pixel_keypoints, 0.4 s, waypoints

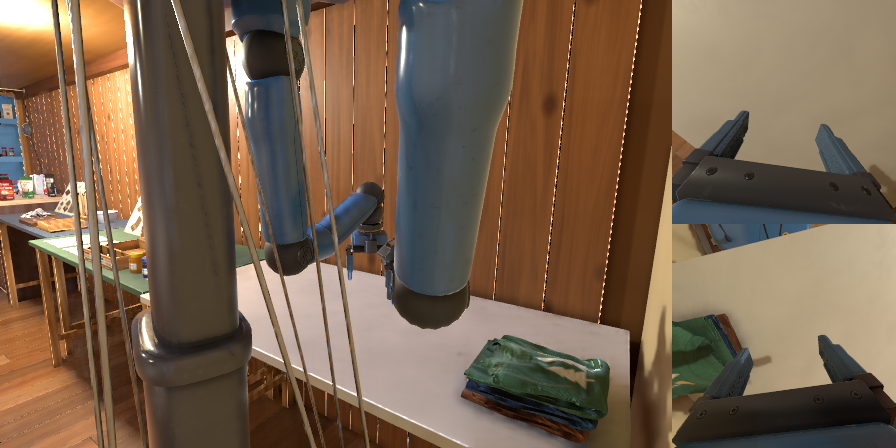R 169 168 835, 3 96 28, -78 -15 61, 91. L 91 140 1049, 1 96 28, 100 -2 4, 94. Base. Camera 482, 0 -98 -17

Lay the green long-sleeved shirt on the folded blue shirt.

R575534504595620506551598505 L530512503548571509508573502 B500500500
